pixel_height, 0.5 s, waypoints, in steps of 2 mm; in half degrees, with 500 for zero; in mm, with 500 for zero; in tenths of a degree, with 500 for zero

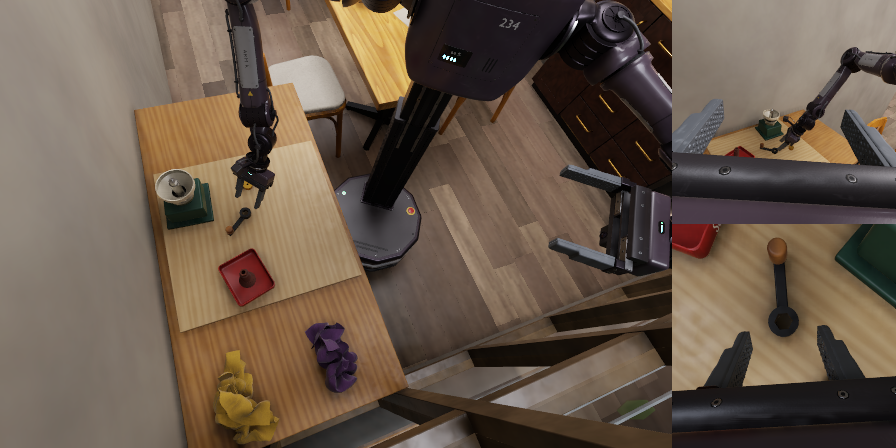R -171 959 485, -25 86 -44, -87 0 50, 60. L 370 390 208, -93 7 36, 35 -7 93, 110. Base. Camera 1852, 10 91 39, 99 -11 0

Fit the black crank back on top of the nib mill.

R244210424500500500500 L565208731 B500500500
